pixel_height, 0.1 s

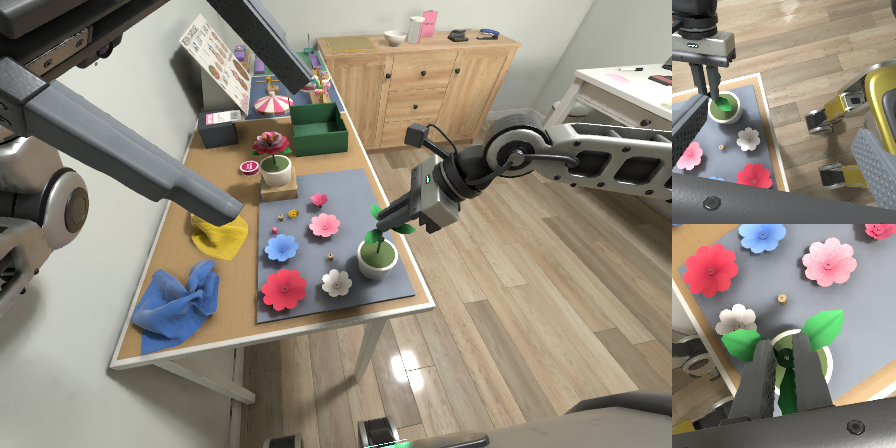R 87 333 296, -60 79 13, 22 0 97, 15. L -47 77 146, 65 76 -3, -24 17 -96, 110. Base. Camera 496, 0 76 65, 100 0 0

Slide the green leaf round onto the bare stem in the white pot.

R384220162500500500499 B500500500
